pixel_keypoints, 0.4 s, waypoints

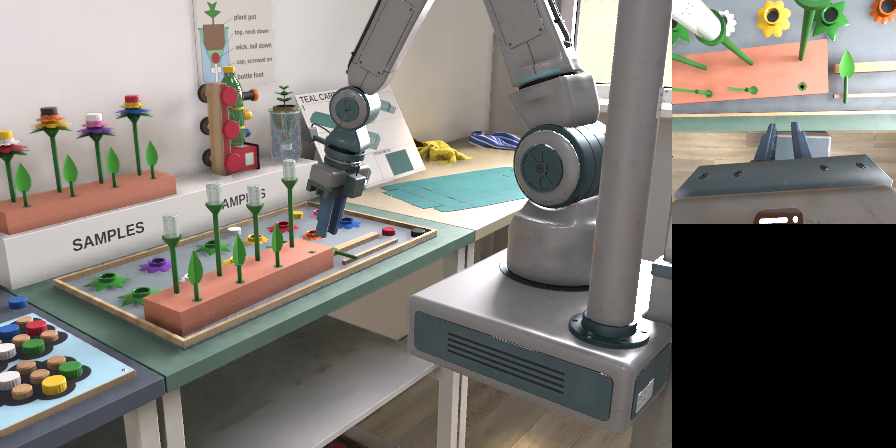R -15 7 1219, -21 90 38, 61 -18 77, 20. Base. Camera 1267, -1 -95 -30

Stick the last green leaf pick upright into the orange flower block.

R507398580506495550519492549
